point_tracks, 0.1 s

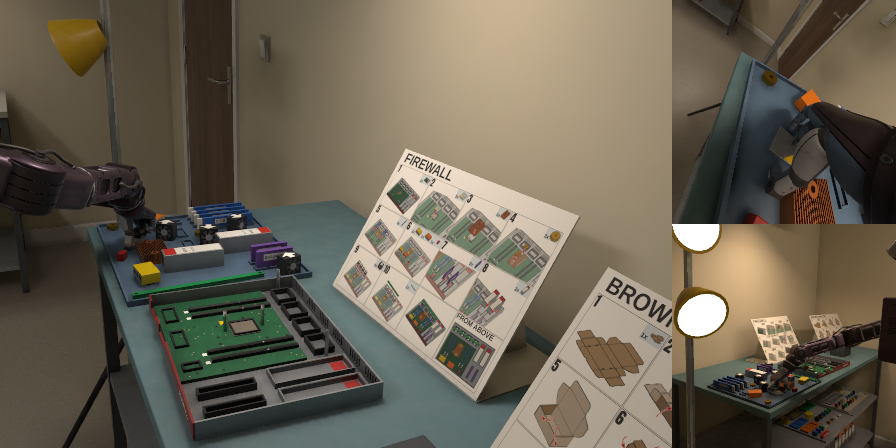R -440 47 1420, -4 94 34, 1 -34 94, 32, tips 13 9 91, 13 70 92, 5 37 62, -8 34 55, -18 33 50. Base. Camera 554, 4 -94 -34
0: (129.2, 191.9, 1.378)
1: (129.5, 249.0, 1.395)
2: (136.7, 240.0, 1.444)
3: (0.013, 0.009, 0.091)
4: (0.013, 0.070, 0.092)
5: (0.005, 0.037, 0.062)
6: (-0.008, 0.034, 0.055)
7: (-0.018, 0.033, 0.050)
base: (0.000, 0.000, 0.000)

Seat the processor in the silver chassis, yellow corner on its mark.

0: (129.3, 193.2, 1.379)
1: (130.0, 249.7, 1.399)
2: (136.3, 241.9, 1.442)
3: (0.014, 0.014, 0.090)
4: (0.014, 0.065, 0.092)
6: (-0.008, 0.033, 0.056)
7: (-0.017, 0.033, 0.049)
